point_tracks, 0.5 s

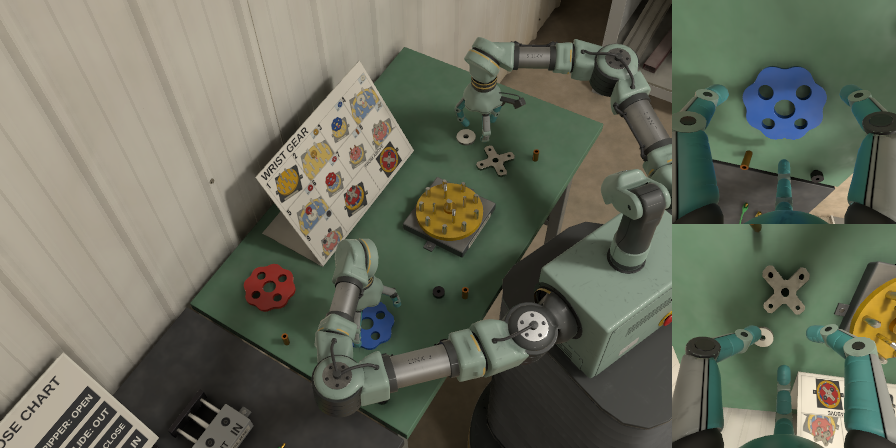R 362 -246 2000, 10 55 83, -81 53 -25, 59, tips 0 -38 147, 32 18 147, -32 19 147. L 66 201 1819, 10 55 83, 96 -28 7, 135, tips 0 75 147, 65 -37 147, -65 -38 147. Base. Camera 1676, -11 -56 -82
0: (482.1, 91.6, 1.901)
1: (491.8, 116.9, 2.010)
2: (467.8, 132.5, 1.990)
3: (0.000, -0.038, 0.147)
4: (0.032, 0.018, 0.147)
5: (-0.032, 0.019, 0.147)
10: (359.9, 285.5, 1.720)
11: (396.4, 301.4, 1.825)
12: (331.5, 321.2, 1.814)
13: (0.000, 0.075, 0.147)
14: (0.065, -0.037, 0.147)
15: (-0.065, -0.038, 0.147)
base: (0.000, 0.000, 0.000)

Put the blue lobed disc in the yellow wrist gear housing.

0: (482.2, 91.6, 1.901)
1: (492.0, 116.9, 2.010)
2: (467.8, 132.6, 1.990)
4: (0.032, 0.019, 0.146)
5: (-0.033, 0.019, 0.146)
10: (362.1, 294.8, 1.754)
11: (397.8, 310.0, 1.858)
12: (334.1, 329.4, 1.848)
14: (0.066, -0.038, 0.147)
15: (-0.066, -0.038, 0.147)
